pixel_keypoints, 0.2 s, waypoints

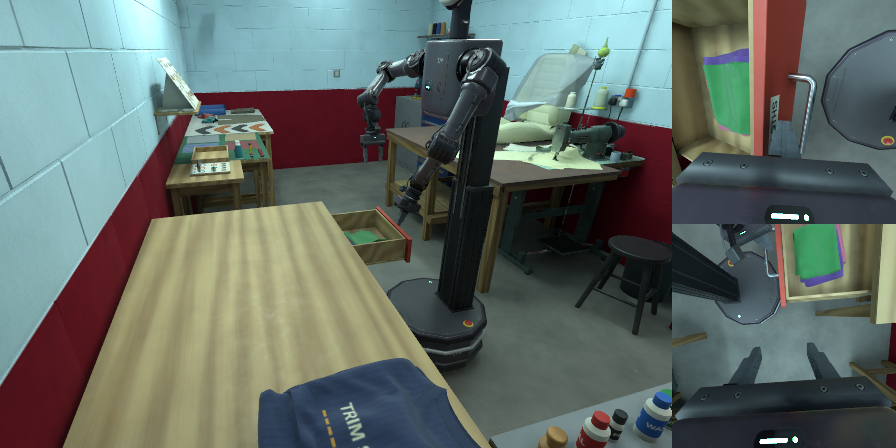R 180 -309 1804, 5 96 26, -96 12 -25, 65. L 279 0 1681, -41 87 27, 87 28 41, 0. Base. Camera 1463, 0 -91 -42

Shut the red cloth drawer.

R535366500 L571463499561501500556498497 B500500500
